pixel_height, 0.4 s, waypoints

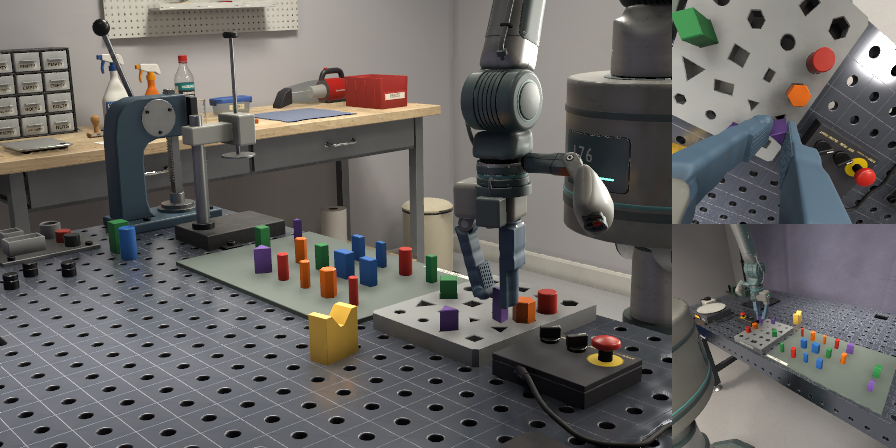R 202 355 1043, 2 100 -2, 81 -3 -59, 16. Base. Camera 425, -1 24 97, 100 4 0

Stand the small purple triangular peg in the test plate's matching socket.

R502295069500500500484 B500500500
